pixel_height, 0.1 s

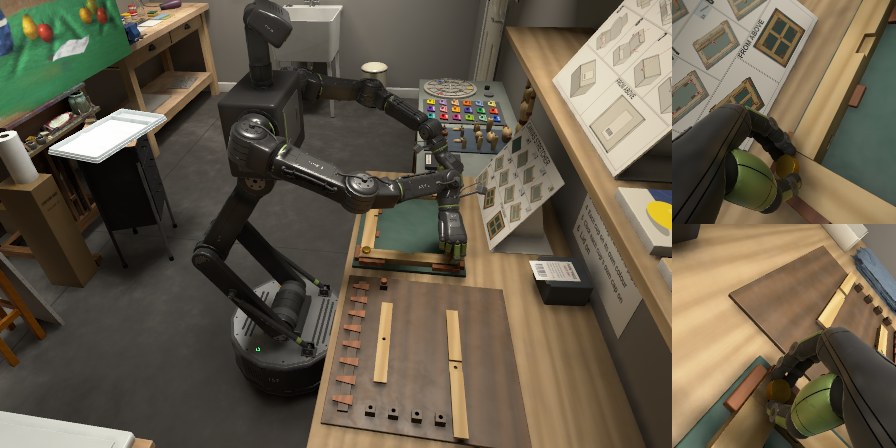R 326 875 965, 0 100 -1, 8 -1 -100, 20, tips 15 30 124, 24 65 126, 6 65 125, -10 43 56, -22 42 51. L 376 874 1319, 0 100 1, -73 0 69, 19, tips 16 -33 124, 23 -66 125, 6 -68 125, -10 -43 56, -22 -41 51. Base. Camera 926, -2 61 79, 100 3 0

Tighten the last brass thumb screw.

R453254050501483499503t500498500i500502500m500502500r500500500l500500500 L446188051500483500503t500502500i500497500m500497500r500501500l500500500 B500500500
